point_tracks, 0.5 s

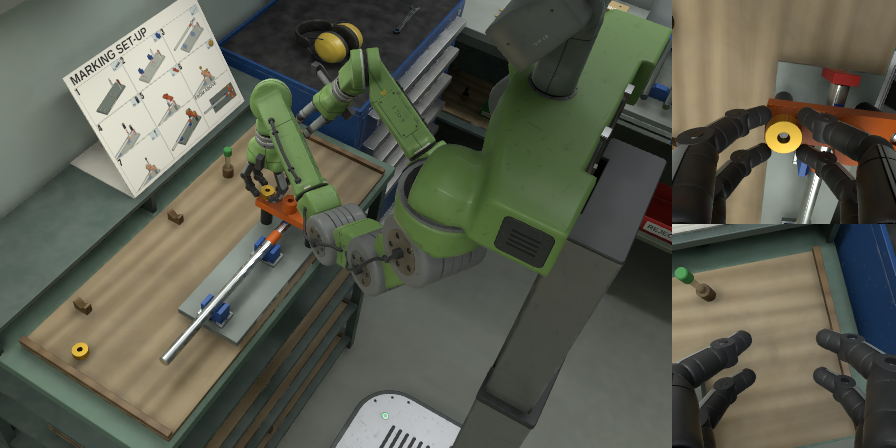R -53 -243 1722, -45 31 84, 65 -53 55, 52, tips 19 -34 146, 18 35 147, -18 34 146, -18 -34 146. L -151 -76 1626, -10 66 75, 91 37 -21, 20, tips 18 18 146, 18 -18 147, -18 -19 147, -18 19 147. Base. Camera 1315, 10 -66 -75
0: (335.7, 96.3, 1.622)
1: (302.1, 126.5, 1.702)
2: (322.5, 112.5, 1.742)
3: (0.019, -0.034, 0.146)
4: (0.018, 0.035, 0.147)
5: (-0.018, 0.034, 0.146)
6: (-0.018, -0.034, 0.146)
10: (268.4, 148.9, 1.536)
11: (275.0, 191.8, 1.622)
12: (258.9, 185.3, 1.630)
13: (0.018, 0.018, 0.146)
14: (0.018, -0.018, 0.147)
15: (-0.018, -0.019, 0.147)
16: (-0.018, 0.019, 0.147)
base: (0.000, 0.000, 0.000)

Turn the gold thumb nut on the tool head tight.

0: (335.6, 96.3, 1.622)
1: (301.9, 126.6, 1.702)
2: (322.4, 112.5, 1.742)
10: (268.2, 149.2, 1.536)
11: (275.6, 191.0, 1.624)
12: (258.5, 186.4, 1.628)
14: (0.018, -0.017, 0.147)
15: (-0.018, -0.018, 0.147)
16: (-0.018, 0.018, 0.147)
